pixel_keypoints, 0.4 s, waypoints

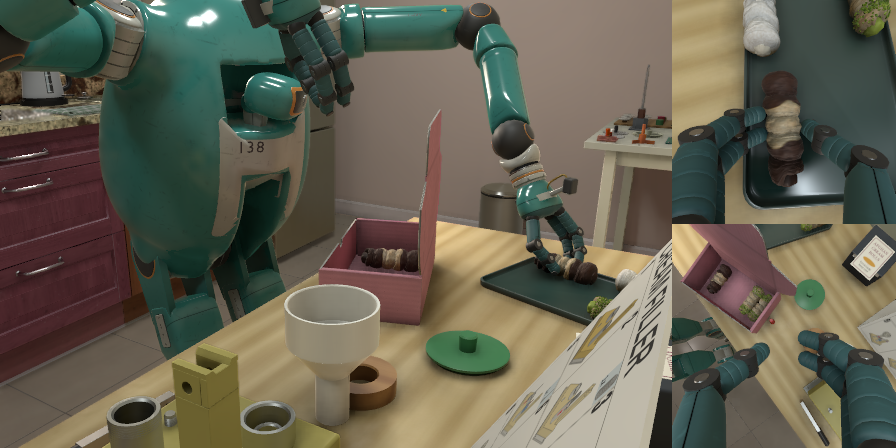R -13 -150 708, 36 83 43, 42 27 -87, 28, tips 0 -23 145, 12 22 146, -12 22 146. L 392 67 1046, 32 93 -18, -82 17 -54, 33, tips 0 25 145, 12 -26 146, -12 -24 146. Base. Camera 403, 0 -95 -30

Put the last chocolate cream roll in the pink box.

R447158500t500499500i500500500m500500500 L684335457705435463718429457t500496499i500503499m500503499 B500500500
